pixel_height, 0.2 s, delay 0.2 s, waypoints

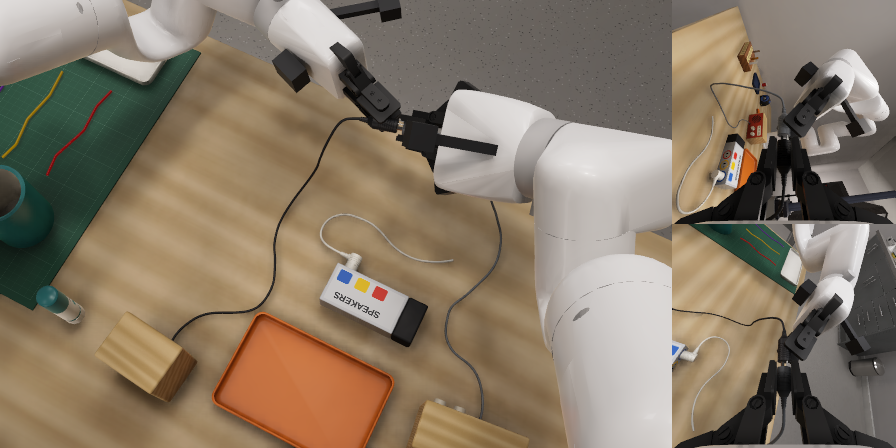R 93 703 356, -63 60 49, 18 -49 85, 15. L 45 724 402, 65 -1 -76, -13 -99 -10, 15. Camera 896, 0 94 34, 100 0 0

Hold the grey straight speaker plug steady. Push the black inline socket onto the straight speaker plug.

R405130193500497502485 L382106175499500499485
